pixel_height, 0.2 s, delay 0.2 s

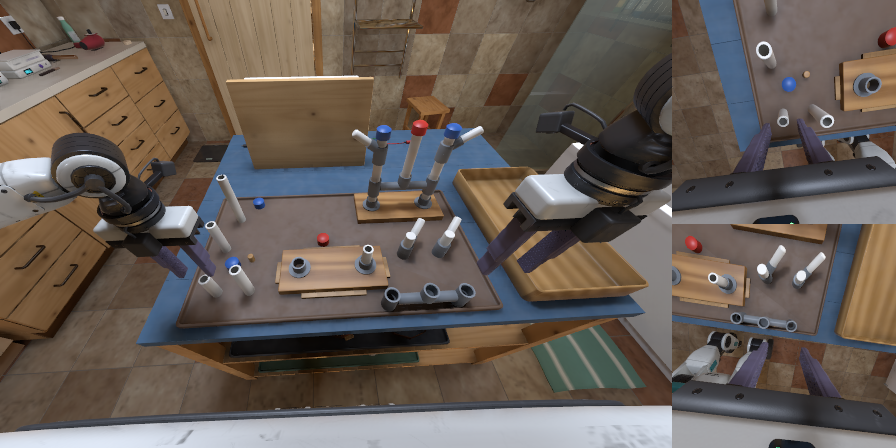R 278 321 185, 0 100 0, 100 0 6, 59. L -294 420 228, 0 100 0, 100 0 6, 49. Base. Head -2 50. Camera 544, 0 77 64, 100 0 0

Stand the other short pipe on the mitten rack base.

R506263223 L197272109500500500500
